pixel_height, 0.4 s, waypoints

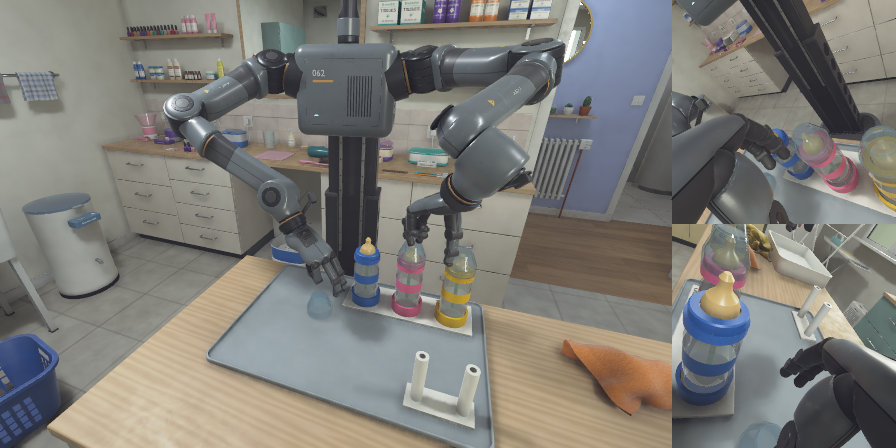R -27 443 623, 13 98 12, 64 1 -77, 92, tips 17 -8 123, 29 101 125, 6 101 124, -13 40 67. L 184 309 533, 2 100 0, 48 -1 -88, 72, tips 17 -2 123, 28 -91 125, 6 -91 124, -13 -40 66. Camera 550, 0 44 90, 100 0 0

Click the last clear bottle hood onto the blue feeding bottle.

R319279099487503515500t500500500i500500500m500500500r500500500 L471264244499419501501t501500500i500500500m500500500r500500500
